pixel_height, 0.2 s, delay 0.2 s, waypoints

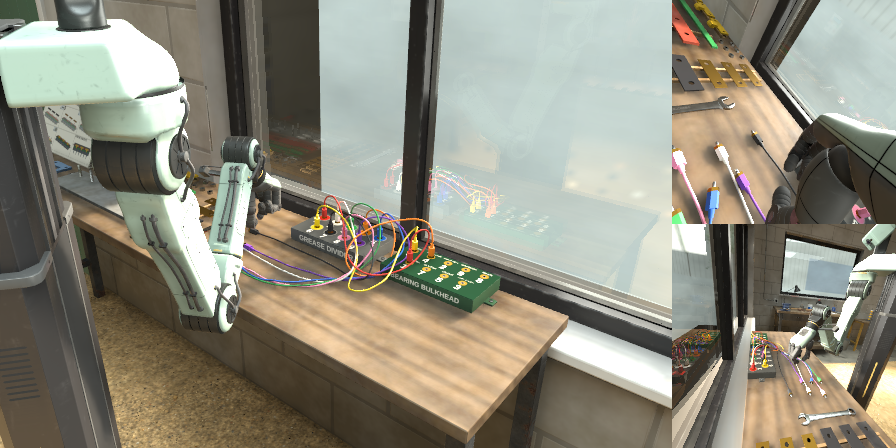R -199 656 1362, -1 100 0, 25 1 97, 11, tips 22 35 128, 23 78 130, 7 52 90, -14 48 80. Base. Camera 742, 0 44 90, 100 0 0

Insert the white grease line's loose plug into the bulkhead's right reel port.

R237235030516536535501t500500500i500500500m500500500r500500500 B500500500
